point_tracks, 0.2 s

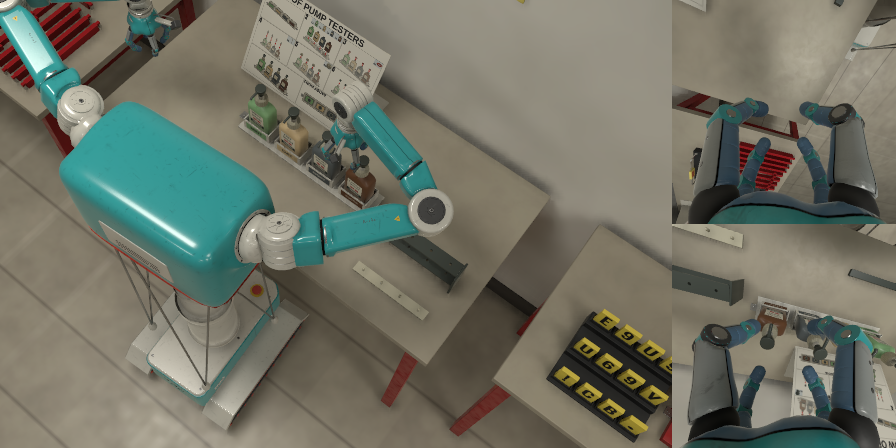R 26 -175 1738, -5 41 91, -37 -85 36, 69, tips 0 -41 123, 41 0 123, 0 41 123, -42 0 123. L -482 -469 1872, -5 43 90, 46 81 -36, 50, tips 0 31 123, 31 0 123, 0 -32 123, -32 0 123. Base. Camera 1796, 4 -42 -91
0: (349.0, 124.0, 1.629)
1: (352.7, 165.8, 1.722)
2: (338.8, 135.5, 1.754)
3: (0.000, -0.041, 0.123)
4: (0.041, 0.000, 0.123)
5: (0.000, 0.041, 0.123)
6: (-0.042, 0.000, 0.123)
10: (140.9, 10.5, 1.763)
11: (154.5, 52.3, 1.859)
12: (144.7, 32.8, 1.884)
13: (0.000, 0.031, 0.123)
14: (0.031, 0.000, 0.123)
15: (0.000, -0.032, 0.123)
16: (-0.032, 0.000, 0.123)
base: (0.000, 0.000, 0.000)

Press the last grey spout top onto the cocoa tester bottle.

0: (344.6, 123.6, 1.616)
1: (355.2, 162.6, 1.713)
2: (328.5, 139.0, 1.737)
4: (0.042, 0.000, 0.123)
5: (0.000, 0.042, 0.123)
10: (140.8, 10.6, 1.764)
11: (154.4, 52.5, 1.859)
12: (144.6, 33.0, 1.884)
13: (0.000, 0.032, 0.123)
15: (0.000, -0.031, 0.123)
